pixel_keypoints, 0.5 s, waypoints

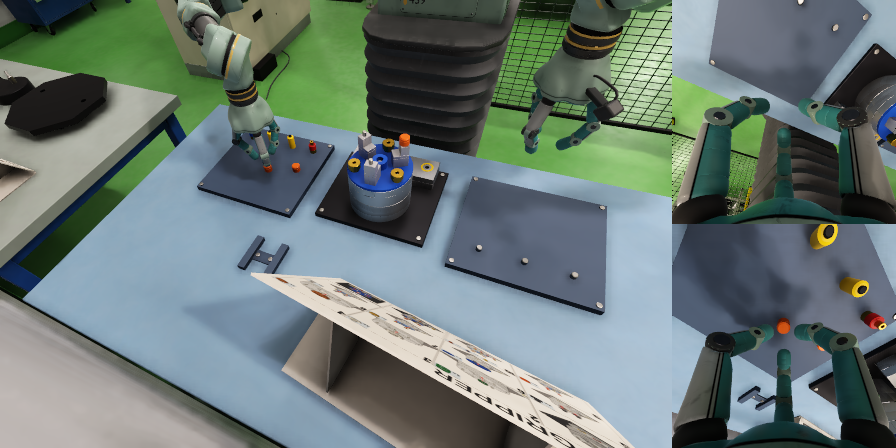R -169 -162 822, 10 60 80, 98 7 -18, 29, tips 0 -22 146, 19 11 147, -20 11 146. L 345 -143 584, 10 60 79, -82 50 -27, 39, tips 0 28 147, 24 -14 147, -24 -14 147. Base. Camera 590, -10 -60 -79

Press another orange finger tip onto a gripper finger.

R417350536423410531439411532i500500500m500500500 L737268500693383499718358501i500500500m500500500 B500500500
